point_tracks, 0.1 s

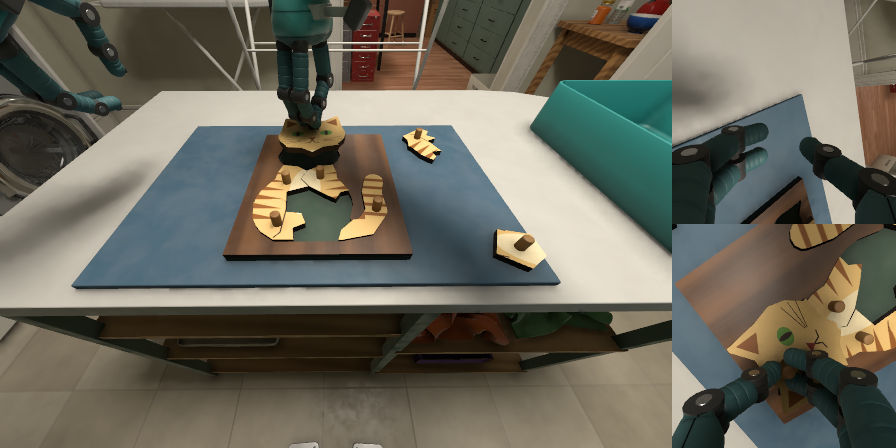R -36 -167 343, 1 70 72, -48 63 -61, 1, tips 0 -10 145, 12 8 147, -12 8 147. L -286 -177 277, -1 5 100, 30 -95 5, 26, tips 0 22 146, 12 -21 147, -12 -21 147. Base. Head 0 50. Camera 239, 0 -64 -77
0: (302.4, 5.1, 0.258)
1: (314.9, 112.0, 0.350)
2: (307.5, 116.6, 0.337)
3: (0.000, -0.010, 0.145)
4: (0.012, 0.008, 0.147)
5: (-0.012, 0.008, 0.147)
10: (-71.2, -38.0, 0.157)
11: (110.0, 62.7, 0.278)
12: (96.8, 97.0, 0.276)
13: (0.000, 0.022, 0.146)
14: (0.012, -0.021, 0.147)
15: (-0.012, -0.021, 0.147)
base: (0.000, 0.000, 0.000)
head: (-0.001, 0.873)

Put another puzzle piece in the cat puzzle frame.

0: (299.7, 13.9, 0.266)
1: (312.5, 115.8, 0.359)
2: (304.8, 120.2, 0.347)
3: (0.000, -0.006, 0.144)
4: (0.012, 0.004, 0.145)
5: (-0.012, 0.005, 0.145)
10: (-71.0, -38.1, 0.157)
11: (110.2, 62.6, 0.278)
12: (97.0, 97.1, 0.276)
15: (-0.012, -0.022, 0.147)
